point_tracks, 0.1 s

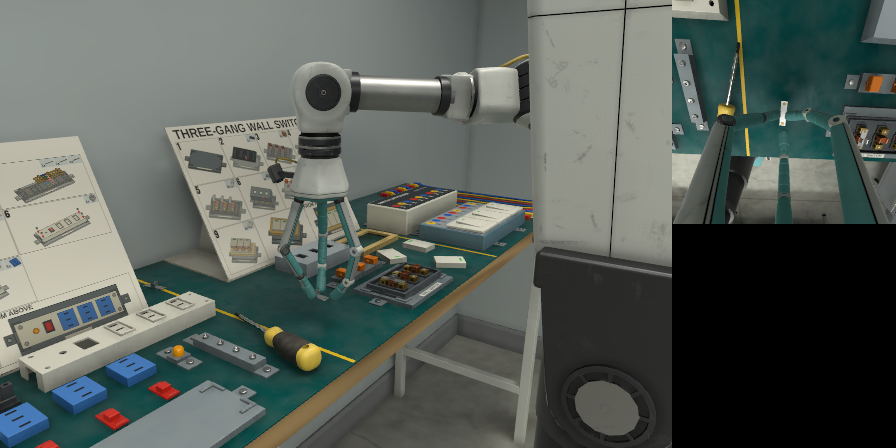R -24 99 800, 0 96 27, 89 -12 43, 18, tips 0 -13 201, 8 4 198, -21 12 199. Base. Camera 359, 1 -96 -27
0: (319.1, 211.8, 0.767)
1: (307.9, 291.0, 0.792)
2: (330.6, 286.7, 0.808)
3: (0.000, -0.013, 0.201)
4: (0.008, 0.004, 0.198)
5: (-0.021, 0.012, 0.199)
base: (0.000, 0.000, 0.000)

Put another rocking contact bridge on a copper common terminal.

0: (336.5, 194.9, 0.782)
1: (329.5, 272.4, 0.809)
2: (342.5, 270.0, 0.820)
3: (0.000, -0.009, 0.199)
4: (0.004, -0.002, 0.196)
